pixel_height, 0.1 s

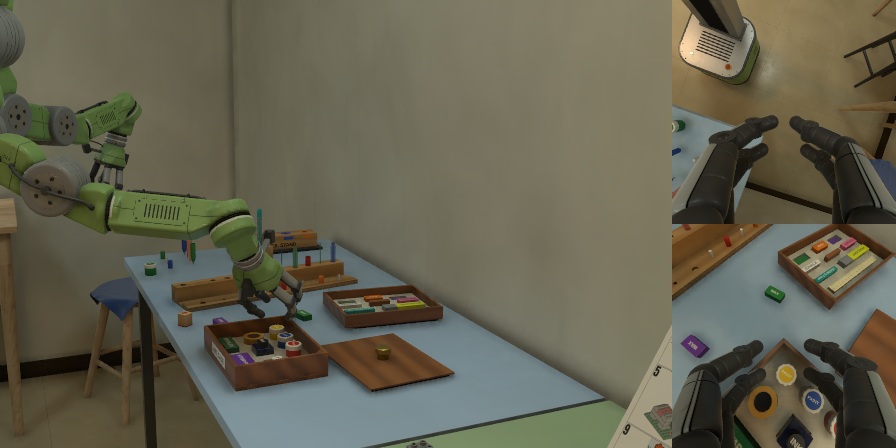R -115 495 1492, 28 79 55, 92 -6 -38, 45, tips 18 -30 147, 18 30 147, -18 31 147, -18 -30 147. L -652 400 2155, -27 95 -16, -67 -6 74, 11, tips 18 13 147, 18 -14 147, -18 -26 147, -18 28 147. Base. Camera 572, 0 21 98, 100 -1 0

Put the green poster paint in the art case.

R268297085500501500501t500500500i500501500m500501500r500499500 L099196172t500499500i500500500m500500500r500499501 B500500500
